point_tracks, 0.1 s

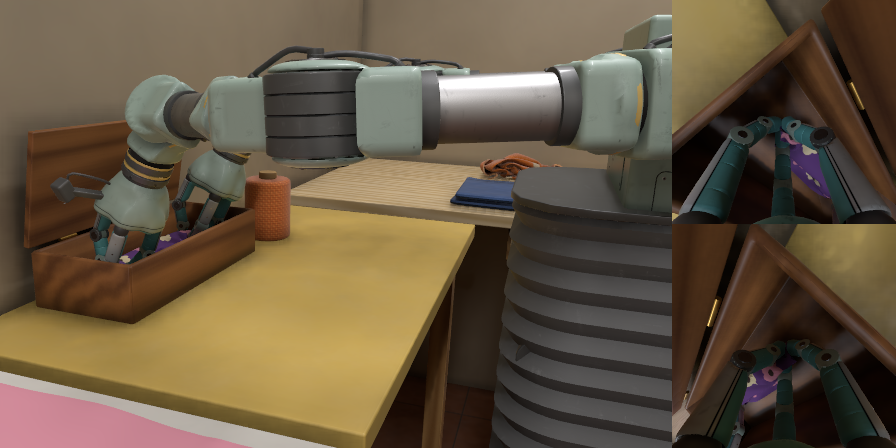R -241 21 1021, -48 86 20, 86 50 -8, 1, tips 0 -5 148, 7 6 148, -9 7 148. L -305 65 843, -42 83 36, -80 -53 28, 1, tips 0 5 149, 7 -7 149, -8 -7 149. Base. Camera 316, 3 -97 -25
0: (219.6, 171.5, 0.997)
1: (181.6, 232.5, 1.022)
2: (192.7, 239.1, 1.020)
3: (0.000, -0.005, 0.148)
4: (0.007, 0.006, 0.148)
5: (-0.009, 0.007, 0.148)
10: (136.0, 195.9, 0.800)
11: (103.1, 267.2, 0.846)
12: (114.1, 275.9, 0.840)
13: (0.000, 0.005, 0.149)
14: (0.007, -0.007, 0.149)
15: (-0.008, -0.007, 0.149)
base: (0.000, 0.000, 0.000)

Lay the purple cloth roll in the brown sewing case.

0: (220.8, 171.2, 0.999)
1: (179.6, 230.2, 1.023)
2: (197.2, 240.6, 1.021)
3: (0.000, 0.014, 0.136)
4: (-0.014, -0.008, 0.132)
5: (0.014, -0.008, 0.132)
10: (136.4, 195.6, 0.801)
11: (99.3, 263.5, 0.849)
12: (118.8, 278.8, 0.839)
13: (0.000, -0.016, 0.136)
14: (-0.016, 0.009, 0.132)
15: (0.014, 0.008, 0.132)
